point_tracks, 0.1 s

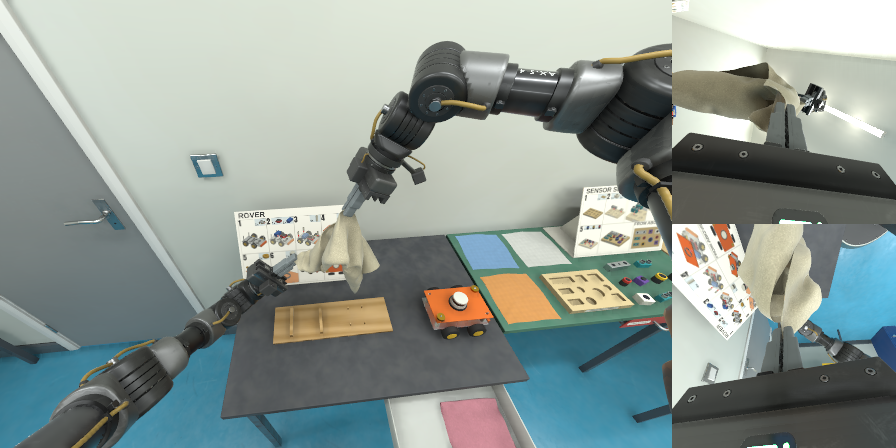R 28 -31 558, -43 67 60, 21 72 -66, 2. L -113 96 698, 79 -58 -20, -57 -58 -58, 2. Base. Head -5 42. Camera 1639, 0 -74 -67
0: (377.6, 163.4, 0.486)
1: (346.7, 204.9, 0.565)
2: (349.2, 211.9, 0.551)
10: (260.4, 282.2, 0.722)
11: (290.4, 256.6, 0.692)
12: (295.8, 260.6, 0.704)
base: (0.000, 0.000, 0.000)
head: (-0.087, 0.734)

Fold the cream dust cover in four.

0: (377.7, 163.1, 0.486)
1: (346.7, 204.2, 0.566)
2: (349.5, 212.3, 0.549)
10: (259.6, 282.9, 0.725)
11: (289.7, 257.7, 0.695)
12: (294.6, 261.3, 0.707)
